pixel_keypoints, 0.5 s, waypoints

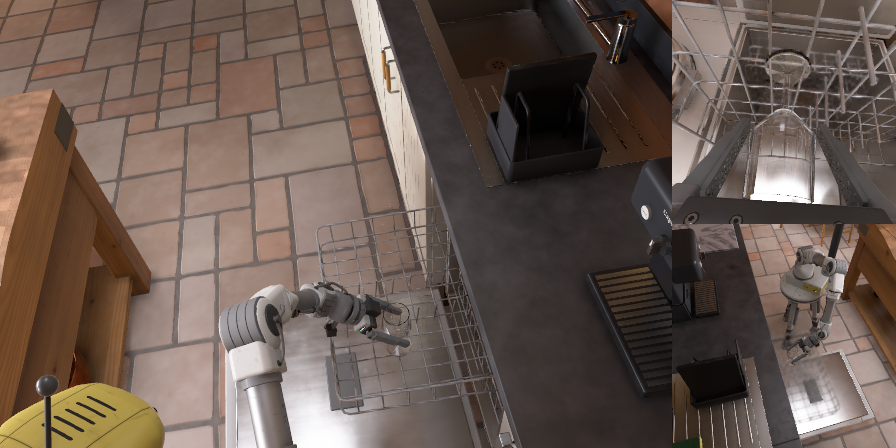R 155 247 1476, 78 33 53, -12 -75 65, 80. Camera 1386, -12 -64 -76

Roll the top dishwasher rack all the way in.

R512625483555672483547619484
